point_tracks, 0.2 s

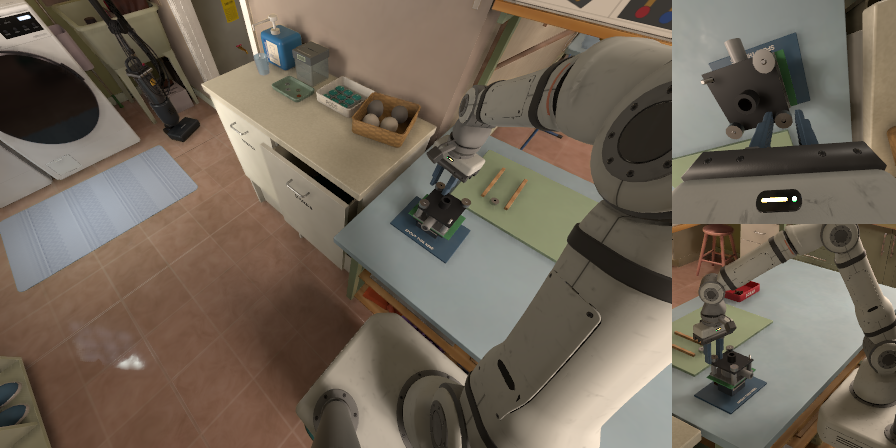R 281 -104 650, 0 53 85, -57 -69 44, 31. Base. Camera 626, 0 -53 -85
0: (459.0, 149.1, 0.548)
1: (446.9, 190.4, 0.639)
2: (432.5, 178.6, 0.661)
base: (0.000, 0.000, 0.000)

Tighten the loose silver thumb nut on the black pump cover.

0: (458.9, 149.1, 0.548)
1: (447.0, 186.9, 0.645)
2: (432.2, 181.9, 0.655)
